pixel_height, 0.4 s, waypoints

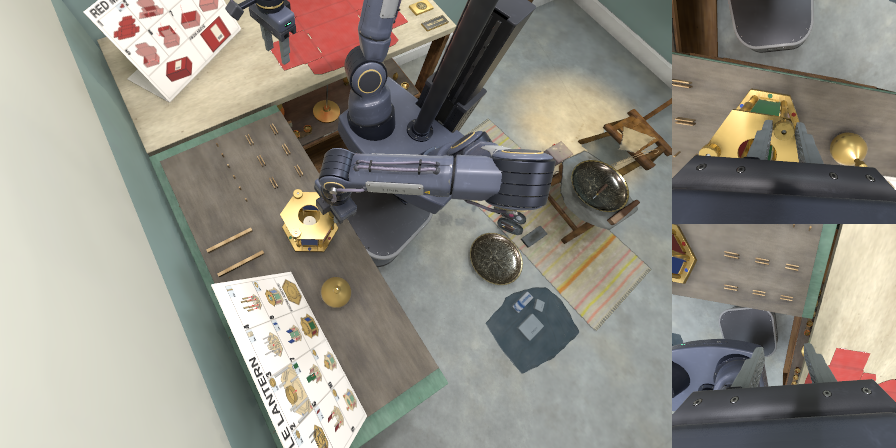R -119 604 679, 0 100 0, -71 0 71, 52. L 32 760 300, 0 100 0, 57 0 -82, 30. Base. Camera 908, 5 94 33, 100 -5 0

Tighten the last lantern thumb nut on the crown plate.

R276051304500500500500 L332212148500493500510 B500500500
